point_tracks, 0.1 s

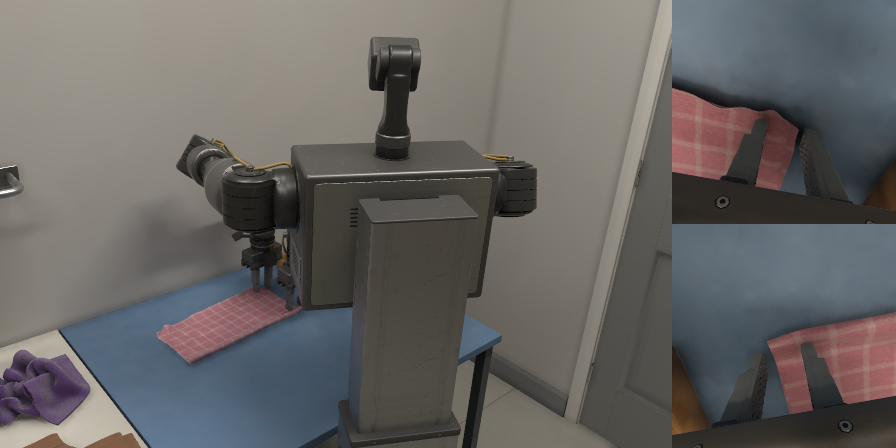R -110 213 1774, -11 88 46, -68 27 -68, 32. L -209 173 1857, -5 92 40, 68 -26 68, 32. Base. Camera 1755, 4 -91 -41
0: (297.9, 264.0, 1.719)
1: (301.1, 298.5, 1.792)
2: (287.1, 305.3, 1.757)
10: (261.2, 246.0, 1.809)
11: (267.8, 281.4, 1.875)
12: (254.0, 287.3, 1.840)
base: (0.000, 0.000, 0.000)

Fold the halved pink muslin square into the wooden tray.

0: (297.8, 265.1, 1.721)
1: (301.0, 299.5, 1.794)
2: (287.0, 306.3, 1.758)
10: (261.0, 247.1, 1.810)
11: (267.6, 282.3, 1.876)
12: (253.8, 288.3, 1.841)
base: (0.000, 0.000, -0.001)
